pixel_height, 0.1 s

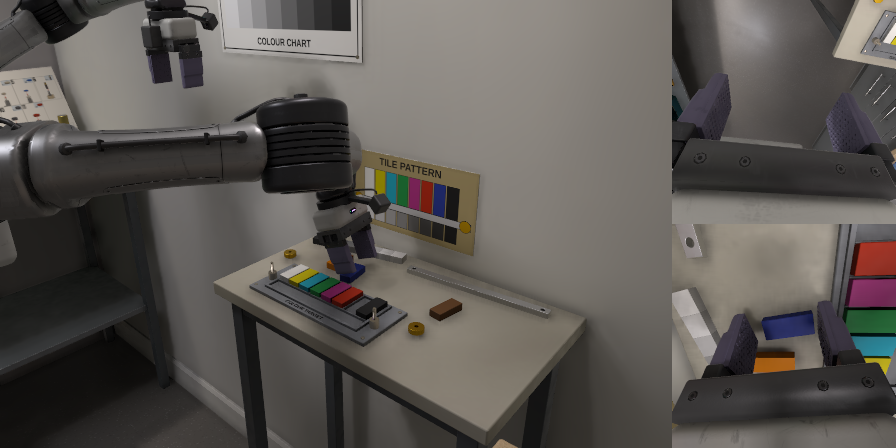R 23 429 845, 28 94 -20, -57 0 -82, 59. L -298 133 1016, 0 100 0, 73 0 -68, 94. Base. Camera 464, -1 39 92, 100 3 0

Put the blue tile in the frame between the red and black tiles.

R354262027500499500500 L176077331 B500500500
